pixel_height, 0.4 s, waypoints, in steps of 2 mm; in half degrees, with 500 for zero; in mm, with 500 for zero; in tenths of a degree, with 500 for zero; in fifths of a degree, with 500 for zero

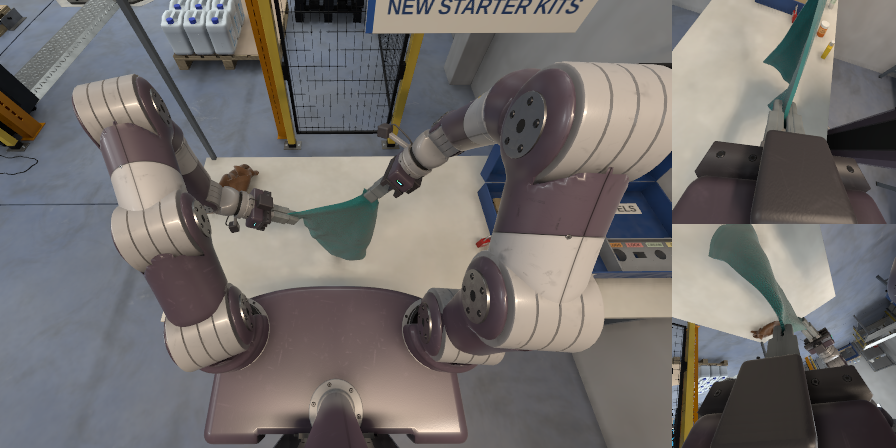R 86 535 362, -54 84 -1, -37 -25 -90, 3. L -121 652 364, 81 59 7, 11 -3 -99, 7. Base. Head 0 62. Camera 1751, 0 88 47, 100 0 0

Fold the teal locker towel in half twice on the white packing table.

R374210602484524501497 L285224563498503514501
